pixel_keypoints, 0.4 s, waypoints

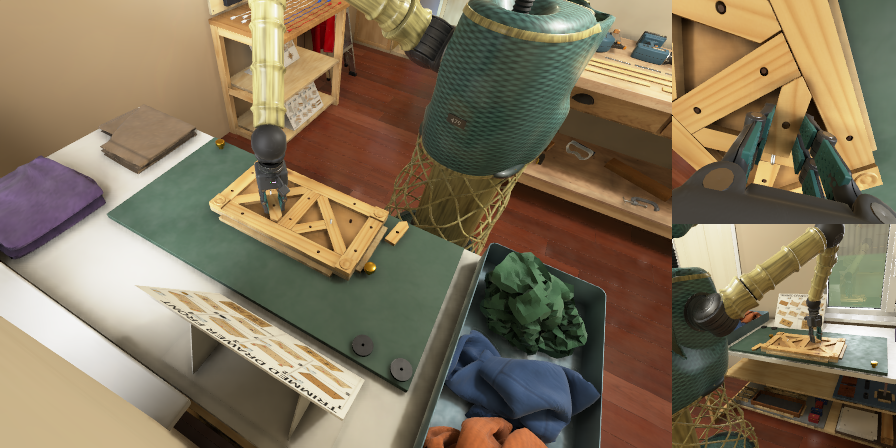R -185 -65 1031, -10 58 81, -96 16 -24, 33. Base. Camera 825, 7 -65 -76

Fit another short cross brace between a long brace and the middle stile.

R435425509441469500434470508 B500500500
